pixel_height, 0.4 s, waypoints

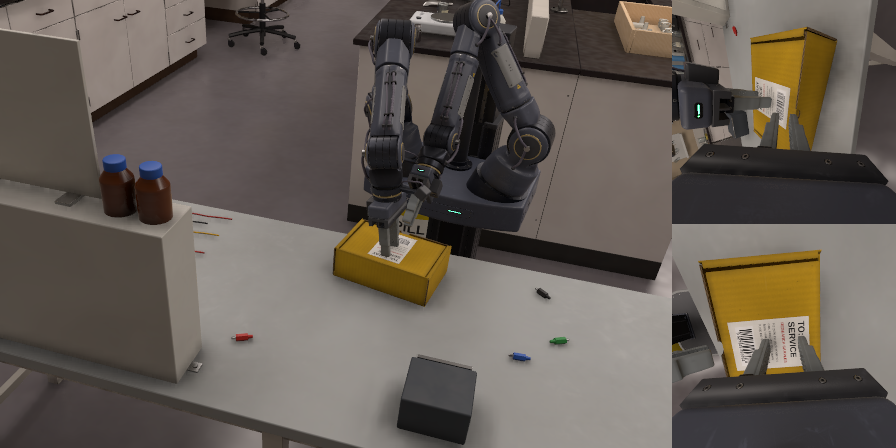R 166 803 1205, 14 98 -11, -45 -3 -89, 40. L 215 786 1296, -35 64 -68, 30 77 57, 14. Base. Camera 893, 3 53 85, 100 -5 0

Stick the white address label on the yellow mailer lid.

R389242096500500500507 L425210134503500499540 B500500500
